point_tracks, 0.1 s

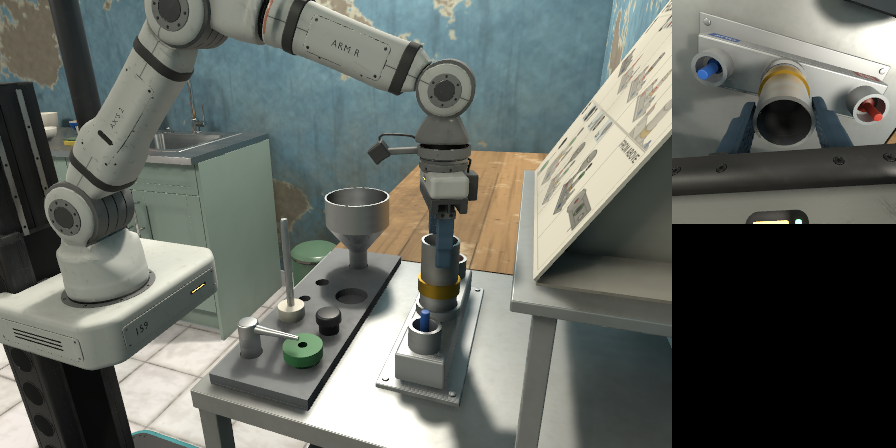R 149 37 649, 4 94 35, 5 -35 94, 53. Camera 417, -4 -94 -35
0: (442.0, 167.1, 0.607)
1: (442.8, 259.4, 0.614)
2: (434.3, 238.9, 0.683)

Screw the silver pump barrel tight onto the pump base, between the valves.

0: (442.2, 167.0, 0.607)
1: (443.8, 261.2, 0.609)
2: (433.8, 237.2, 0.689)
